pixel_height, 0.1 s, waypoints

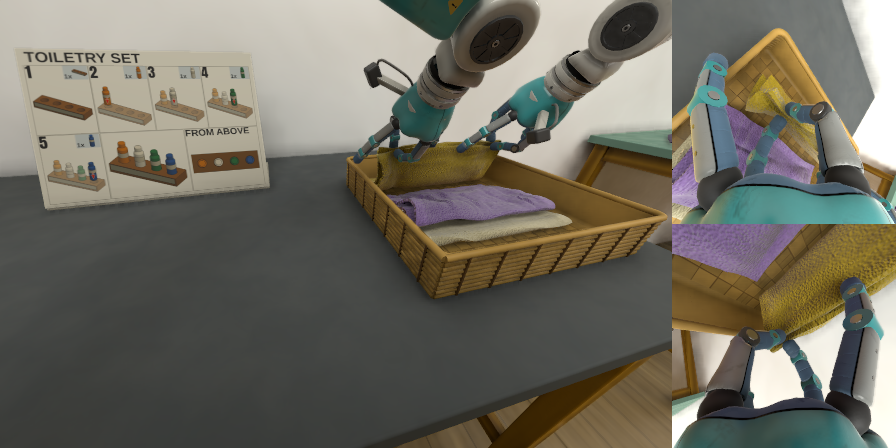R 310 113 481, -17 77 62, -28 -64 71, 0, tips 0 -7 121, 75 0 121, 0 7 120, -83 0 119. L 109 116 432, -17 76 62, -31 -64 70, 2, tips 0 10 122, 75 0 122, 0 -5 118, -76 0 121. Base. Head 10 32. Camera 208, 0 53 85, 100 0 0

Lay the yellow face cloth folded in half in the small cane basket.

R503153081483500496499t500525478i500500500m500467468r499500499 L401163078483499495499t500471476i501500500m500530471r501500500 B499500500 E497500
